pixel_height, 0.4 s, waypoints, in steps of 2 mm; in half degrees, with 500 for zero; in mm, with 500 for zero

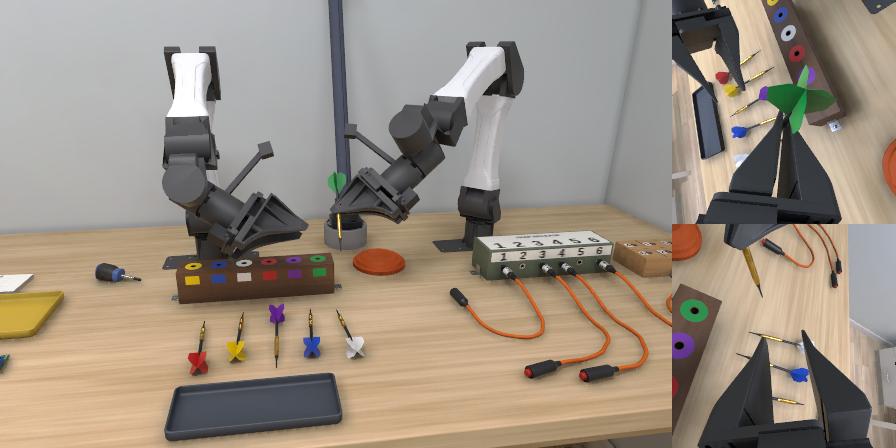R -64 280 754, 84 54 -9, 35 -66 -66, 33. L 0 269 829, -73 65 -21, 32 59 74, 4. Camera 1213, 0 34 94, 100 1 0

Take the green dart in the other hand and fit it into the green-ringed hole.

R277233465520521495500 L328200478531509500496
